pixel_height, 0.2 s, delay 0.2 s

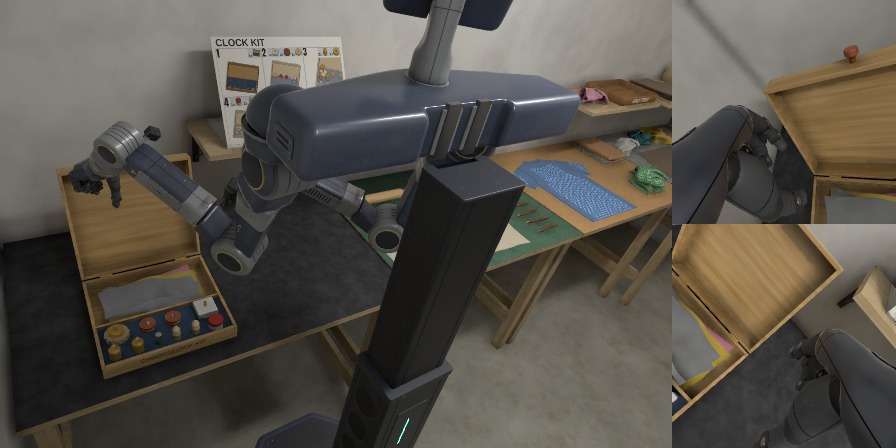R -141 725 973, 0 100 -1, -73 0 68, 71, tips 15 -12 123, 15 104 124, 6 44 74, -10 40 66, -21 39 60. L -430 653 889, 0 99 13, 86 7 -50, 31, tips 15 -15 125, 15 -79 126, 6 -43 74, -10 -40 66, -22 -39 59. Base. Camera 996, 9 59 80, 99 -15 0

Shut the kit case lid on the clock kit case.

R257213268500504500499t500500500i500501500m500500500r500500500l500500500 L108179363506473499499t500500500i500500500m500500500r500500500l500500500 B500500500
